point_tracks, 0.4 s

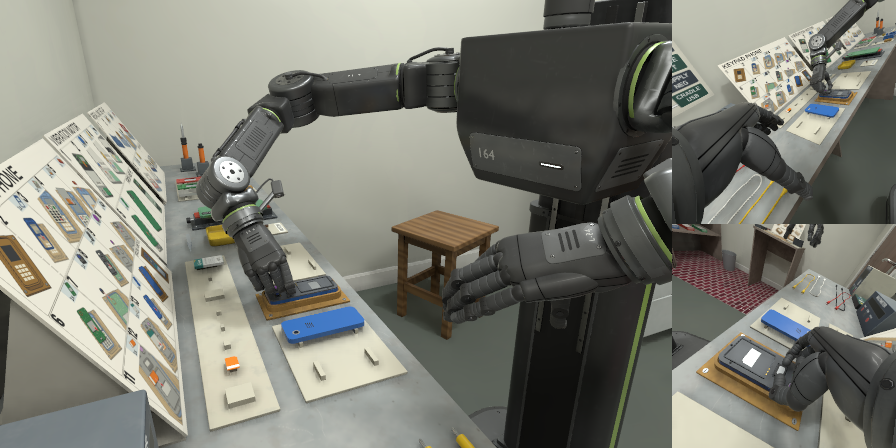R -75 105 706, 34 84 43, 38 29 -88, 6, tips 15 25 90, 15 52 91, 5 36 58, -8 34 51, -17 34 46. L 158 77 413, -10 72 68, 97 21 -8, 81, tips 13 10 103, 18 -89 104, 3 -90 105, -11 -90 102, -24 -88 86. Base. Camera 353, -3 -94 -34
0: (256.9, 226.2, 0.654)
1: (285.5, 285.6, 0.717)
2: (290.2, 292.6, 0.694)
3: (0.015, 0.025, 0.090)
4: (0.015, 0.052, 0.091)
5: (0.005, 0.036, 0.058)
6: (-0.008, 0.034, 0.051)
7: (-0.017, 0.034, 0.046)
10: (563.0, 210.6, 0.331)
11: (558.8, 318.3, 0.409)
12: (450.6, 293.6, 0.417)
13: (0.013, 0.010, 0.103)
14: (0.018, -0.089, 0.104)
15: (0.003, -0.090, 0.105)
16: (-0.011, -0.090, 0.102)
17: (-0.024, -0.088, 0.086)
base: (0.000, 0.000, 0.000)

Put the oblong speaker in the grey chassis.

0: (257.1, 226.2, 0.655)
1: (285.5, 285.5, 0.718)
2: (290.5, 292.9, 0.694)
3: (0.015, 0.024, 0.090)
4: (0.015, 0.053, 0.092)
5: (0.005, 0.036, 0.057)
6: (-0.008, 0.035, 0.051)
10: (562.9, 210.5, 0.331)
11: (558.7, 318.1, 0.409)
12: (450.6, 293.5, 0.417)
